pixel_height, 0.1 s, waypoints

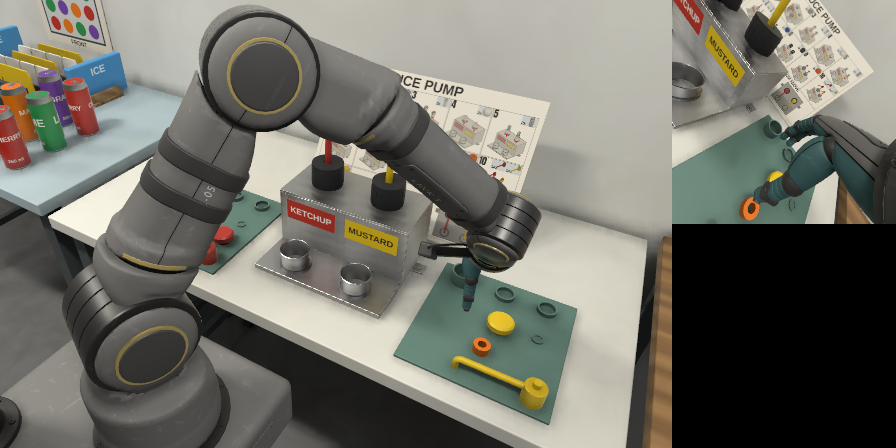R 211 518 544, 0 100 0, 31 0 95, 69, tips 13 -1 105, 20 80 105, 5 80 106. Base. Camera 616, 1 60 80, 100 -2 0

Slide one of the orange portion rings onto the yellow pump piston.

R476303078500469500499t500500500i500500500m500500500 B500501500
